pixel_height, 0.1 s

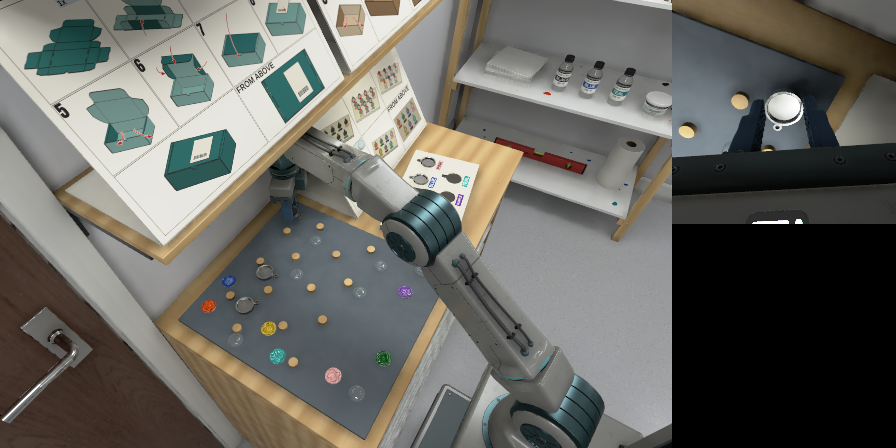R -133 722 671, -1 100 0, 11 0 99, 36. Base. Camera 763, -3 76 65, 100 4 0

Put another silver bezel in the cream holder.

R296211044500519500490 B500500500
